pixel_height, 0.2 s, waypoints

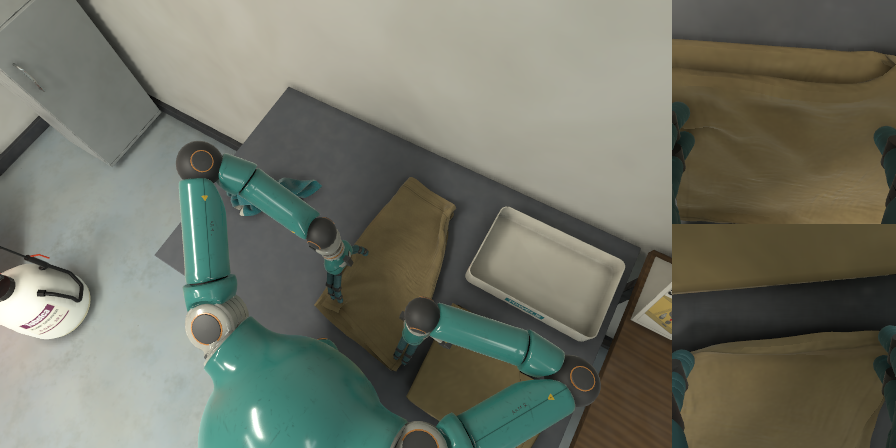R 87 1125 167, 1 100 0, -54 0 -84, 126, tips 0 -75 145, 12 74 147, -12 74 146. L -75 1125 325, 22 97 -14, 53 1 85, 126, tips 0 75 145, 12 -74 147, -12 -74 146. Base. Camera 1170, -9 92 39, 99 10 0

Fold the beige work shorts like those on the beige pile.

R415330070500500500500t500499500i500500500m500500500 L349270070500500500500t500500500i500500500m500500500 B500500500
